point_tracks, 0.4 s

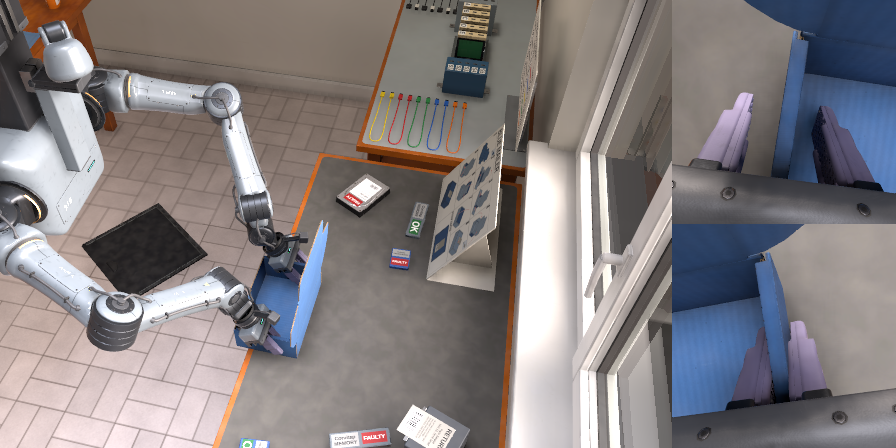R -151 318 1764, 50 66 56, -24 72 -65, 13. L -91 139 1925, 52 60 61, -24 79 -57, 50. Base. Camera 2310, 0 -67 -74
0: (250.3, 318.6, 1.697)
1: (278.5, 340.2, 1.775)
2: (274.8, 351.0, 1.753)
10: (278.5, 247.7, 1.851)
11: (299.4, 282.5, 1.905)
12: (305.9, 261.9, 1.945)
base: (0.000, 0.000, 0.000)

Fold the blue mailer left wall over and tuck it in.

0: (261.4, 321.1, 1.694)
1: (288.5, 344.8, 1.767)
2: (286.4, 351.3, 1.754)
10: (282.3, 238.5, 1.818)
11: (303.5, 274.0, 1.872)
12: (309.9, 253.2, 1.912)
